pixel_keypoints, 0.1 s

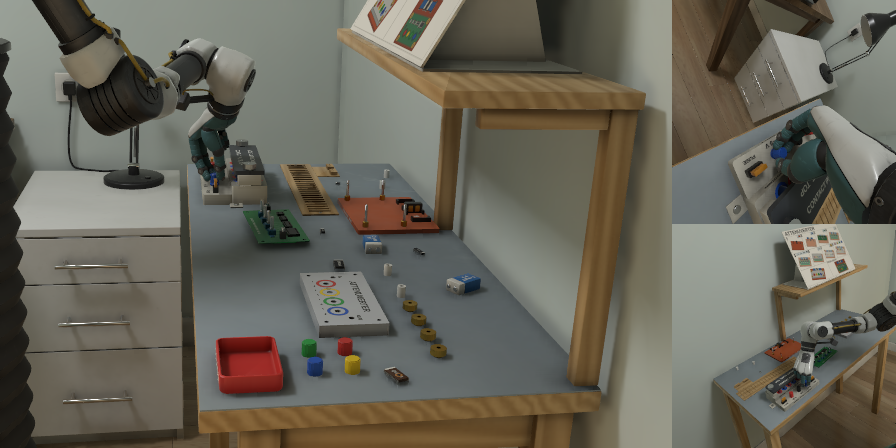R -234 -96 1670, 14 93 33, -66 -16 73, 9, tips 9 33 124, 24 54 124, 5 60 126, -10 41 56, -22 42 51. Base. Camera 474, 4 -95 -31

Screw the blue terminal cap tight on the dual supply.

R365331501383424498372420503t502493499i500509500m500508499r500500502l501499500 B500500500
